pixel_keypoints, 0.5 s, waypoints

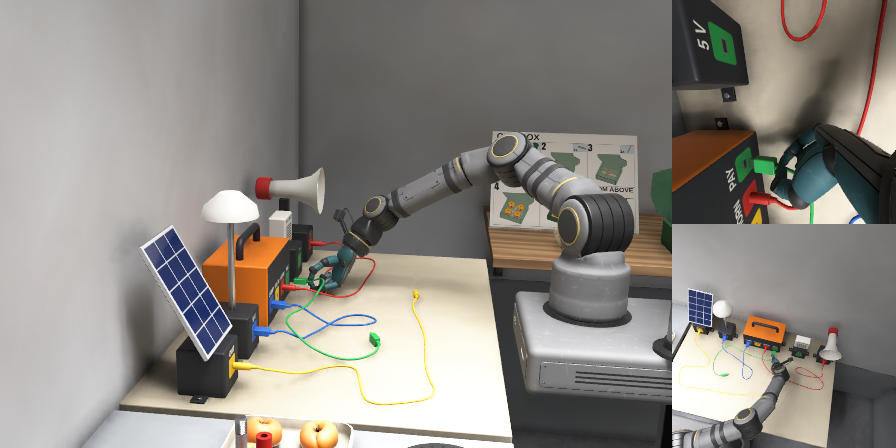R -59 124 1697, -87 30 -39, 12 90 42, 0, tips 14 33 91, 15 47 93, 6 38 53. Base. Camera 579, 1 -97 -25

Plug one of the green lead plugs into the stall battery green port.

R514558502466577500467593501t503512493i503488492m500500500 B500500500
